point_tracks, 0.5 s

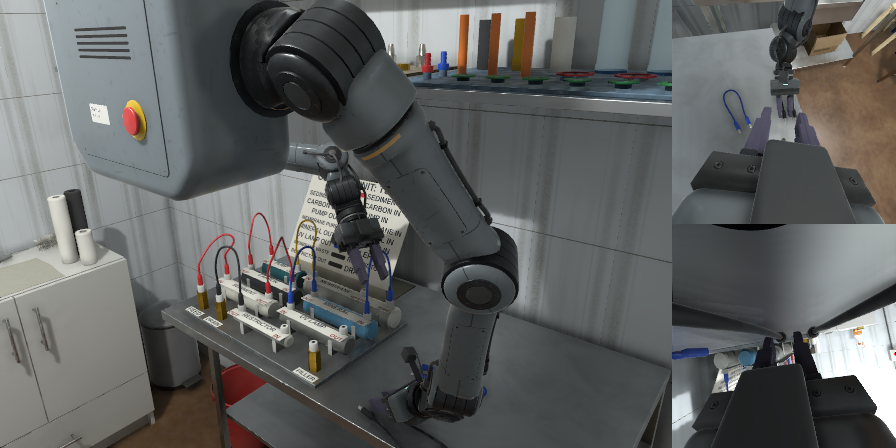R 98 379 1132, -49 30 82, -79 24 -57, 27. L 79 109 1126, 31 87 -38, -92 16 -36, 36. Base. Camera 1615, -3 -94 -35
0: (415.5, 398.7, 1.034)
1: (388.9, 395.4, 1.145)
2: (372.5, 405.0, 1.118)
10: (354.3, 224.9, 1.172)
11: (360.4, 276.8, 1.116)
12: (384.0, 271.6, 1.136)
base: (0.000, 0.000, 0.000)

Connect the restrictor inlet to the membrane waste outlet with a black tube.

0: (415.4, 398.1, 1.035)
1: (384.4, 397.7, 1.138)
2: (377.3, 401.8, 1.127)
10: (354.3, 226.0, 1.173)
11: (360.5, 277.9, 1.117)
12: (384.0, 272.6, 1.137)
